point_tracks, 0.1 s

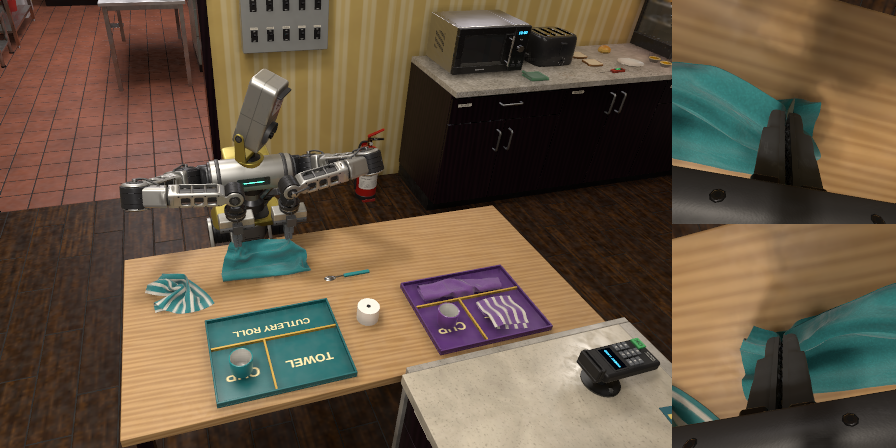R -328 63 1754, -7 74 67, 95 -15 27, 1. L -163 38 1800, -8 74 67, 95 -14 26, 2. Base. Camera 1178, 4 -81 -58
0: (234.8, 215.0, 1.673)
1: (233.6, 242.3, 1.751)
2: (240.0, 241.3, 1.756)
10: (288.0, 207.5, 1.720)
11: (290.6, 233.6, 1.803)
12: (284.3, 234.5, 1.797)
base: (0.000, 0.000, 0.000)

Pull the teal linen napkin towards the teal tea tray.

0: (236.1, 216.9, 1.639)
1: (234.1, 243.2, 1.721)
2: (241.0, 242.2, 1.727)
10: (290.1, 209.4, 1.685)
11: (292.4, 234.4, 1.773)
12: (285.7, 235.4, 1.767)
